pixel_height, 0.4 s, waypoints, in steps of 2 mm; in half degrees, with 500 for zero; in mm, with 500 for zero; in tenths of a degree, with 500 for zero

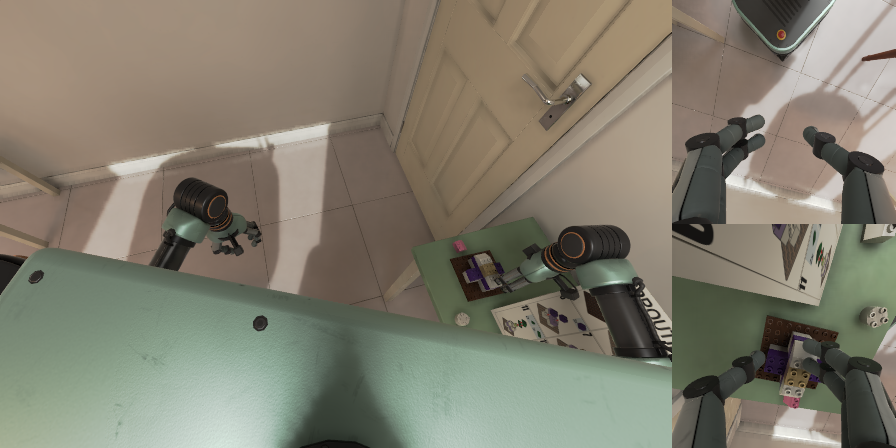R 453 672 170, 0 100 0, -87 0 -49, 41, tips 0 -30 145, 12 28 147, -12 28 147. L -254 663 257, 0 100 0, -86 0 -52, 42, tips 0 30 146, 12 -29 147, -12 -28 146. Base. Camera 1501, 0 90 43, 100 0 0

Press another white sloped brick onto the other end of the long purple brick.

R508278407500500500501t500500500i500500500m500500500 L240244419500500500500t500499500i500500500m500500500 B500500500
